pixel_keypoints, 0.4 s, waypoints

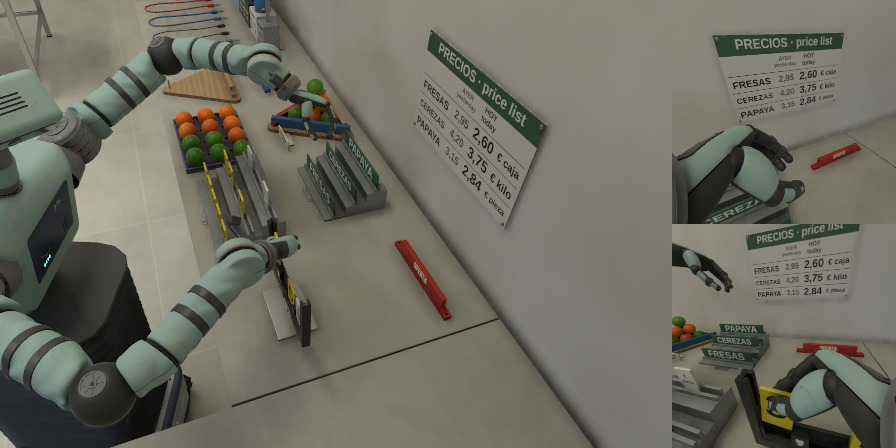R -123 40 1057, -25 -3 97, 96 -13 25, 0, tips 13 31 104, 18 43 106, 3 45 105. L -32 -207 1134, 19 97 12, -93 22 -29, 24, tips 13 -21 104, 18 -58 106, 3 -57 105. Base. Camera 922, 5 -71 -70

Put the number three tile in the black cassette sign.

R451534503437531502448528503t501514495i499490495m500496498 L475288500476368500495363502t500501500i500499500m500500500 B500500499
